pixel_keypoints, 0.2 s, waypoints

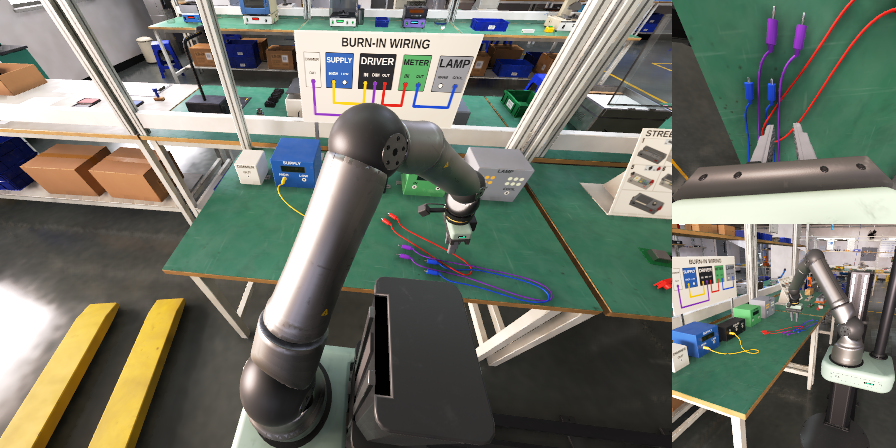R 339 63 732, 17 67 72, 11 -74 67, 26. Base. Head -84 48. Camera 660, 0 -67 -74

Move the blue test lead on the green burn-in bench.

R638514478632562482626542483 B500500500 E501500
